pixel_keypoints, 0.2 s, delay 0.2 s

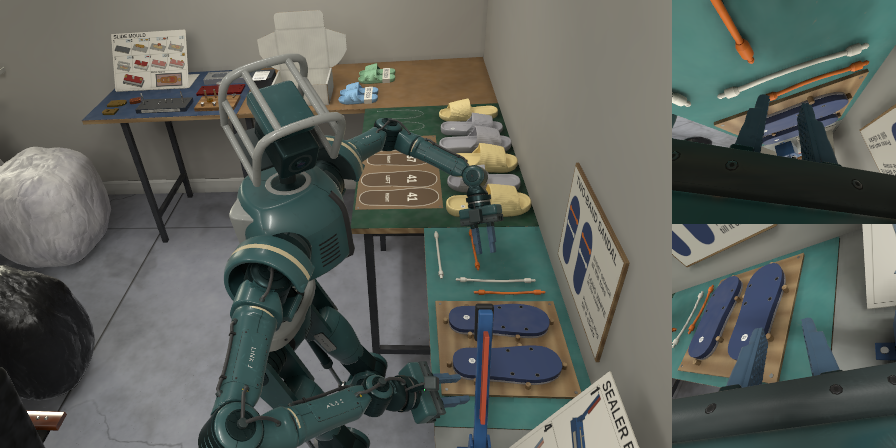R 255 345 1136, 88 9 47, 25 76 -60, 36. L 422 71 1533, 13 99 -7, 77 -14 -62, 30. Base. Camera 1088, -9 -80 -60

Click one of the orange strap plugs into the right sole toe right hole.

R600717549648720520652755512 L640477533652536524634537510 B500500500
